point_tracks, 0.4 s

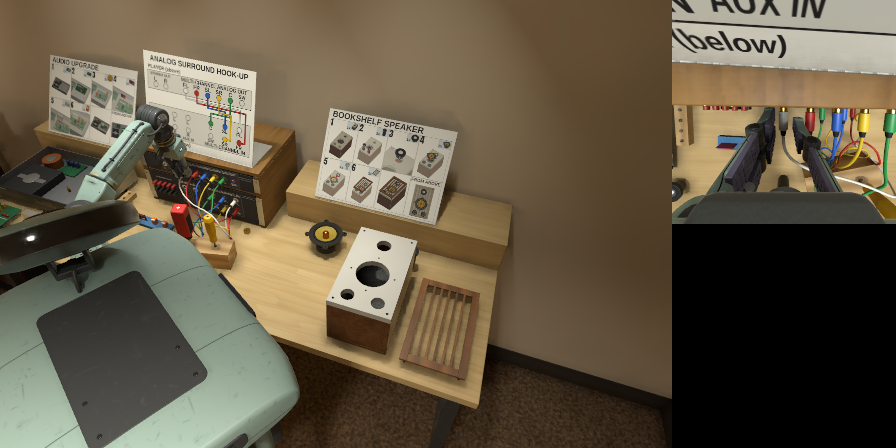R -518 -181 1529, 8 53 84, 94 23 -24, 22. Base. Camera 1921, 1 -73 -68
0: (168.6, 145.9, 1.428)
1: (177.1, 168.6, 1.534)
2: (187.8, 171.1, 1.524)
base: (0.000, 0.000, 0.000)

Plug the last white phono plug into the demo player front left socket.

0: (161.0, 138.7, 1.383)
1: (170.9, 161.8, 1.490)
2: (181.9, 164.4, 1.480)
